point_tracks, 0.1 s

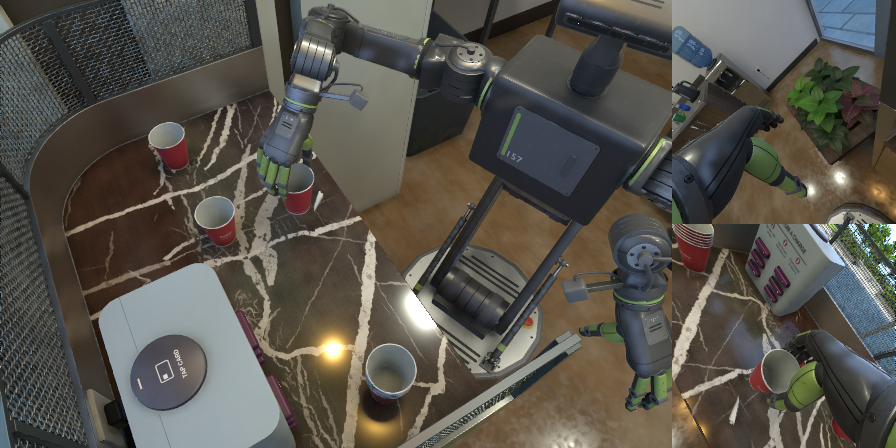R -79 -89 920, 1 54 84, -53 72 -46, 66, tips 15 8 124, 21 90 126, 4 88 125, -12 85 122, -28 86 109. L 419 217 737, 0 54 84, -36 -79 50, 96, tips 15 13 123, 21 -106 124, 4 -106 125, -12 -107 121, -28 -104 102. Base. Camera 1822, -1 -55 -84
0: (288.0, 132.2, 0.819)
1: (306.2, 161.4, 0.939)
2: (280.6, 191.8, 0.900)
3: (0.015, 0.008, 0.124)
4: (0.021, 0.090, 0.126)
5: (0.004, 0.088, 0.125)
6: (-0.012, 0.085, 0.122)
7: (-0.028, 0.086, 0.109)
10: (652.3, 338.9, 0.635)
11: (585.4, 330.8, 0.766)
12: (634.3, 401.8, 0.708)
13: (0.015, 0.013, 0.123)
14: (0.021, -0.106, 0.124)
15: (0.004, -0.106, 0.125)
16: (-0.012, -0.107, 0.121)
17: (-0.028, -0.104, 0.102)
base: (0.000, 0.000, 0.000)

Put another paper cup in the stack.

0: (288.4, 117.0, 0.772)
1: (305.2, 152.3, 0.889)
2: (283.1, 178.3, 0.857)
3: (0.016, 0.015, 0.124)
4: (0.021, 0.086, 0.126)
5: (0.004, 0.085, 0.125)
10: (652.3, 339.0, 0.635)
11: (585.3, 330.8, 0.766)
12: (634.1, 401.9, 0.708)
15: (0.004, -0.107, 0.125)
16: (-0.012, -0.106, 0.122)
